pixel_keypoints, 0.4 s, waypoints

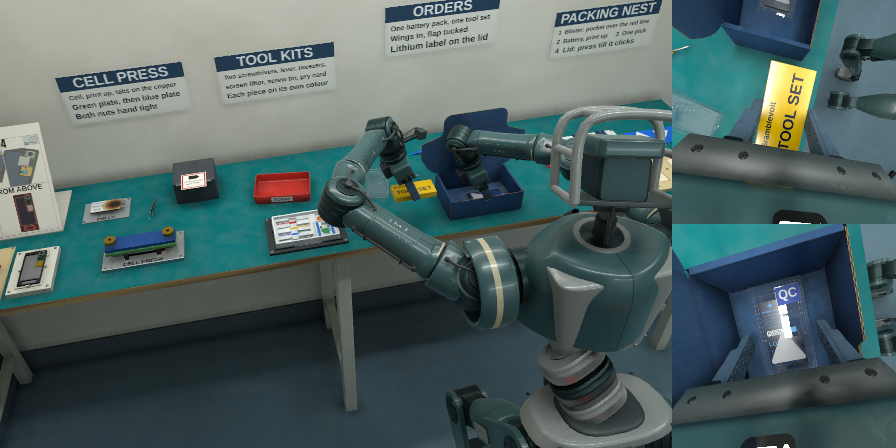R 415 -87 1755, 46 63 63, 18 63 -76, 82. L 198 -93 1637, 43 63 65, 19 64 -75, 54. Base. Camera 1119, -5 -76 -65

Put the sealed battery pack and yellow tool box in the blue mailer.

R639380474645411476658443475 L558398500579457502571434498 B500500500
